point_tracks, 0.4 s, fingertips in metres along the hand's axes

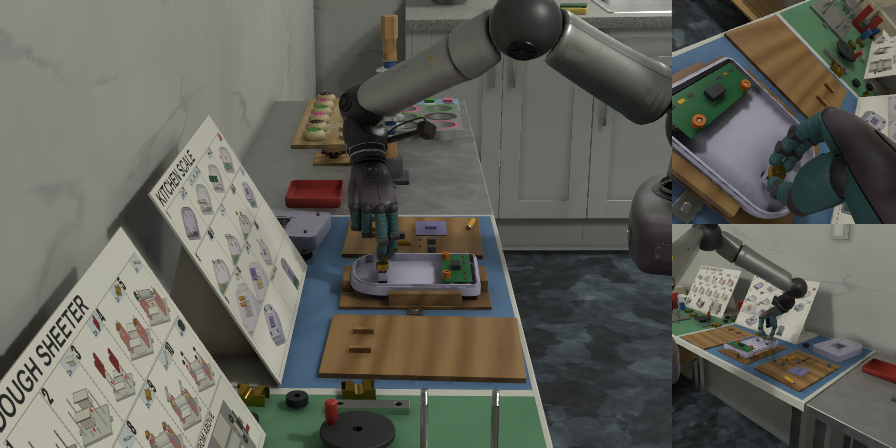R 76 39 1667, 3 94 34, 10 33 -94, 10, tips 15 33 124, 24 57 125, 7 59 125, -11 43 55, -22 42 51. Base. Camera 641, -2 -94 -33
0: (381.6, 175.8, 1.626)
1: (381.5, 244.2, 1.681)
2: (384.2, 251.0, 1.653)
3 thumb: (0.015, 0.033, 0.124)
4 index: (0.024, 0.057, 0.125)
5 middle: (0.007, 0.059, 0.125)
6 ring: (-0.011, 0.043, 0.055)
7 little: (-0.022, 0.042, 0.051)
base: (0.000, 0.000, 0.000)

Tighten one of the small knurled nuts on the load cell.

0: (381.8, 174.7, 1.627)
1: (387.1, 245.3, 1.672)
2: (377.7, 248.2, 1.661)
3 thumb: (0.018, 0.041, 0.121)
4 index: (0.023, 0.055, 0.124)
5 middle: (0.006, 0.054, 0.123)
7 little: (-0.022, 0.042, 0.050)
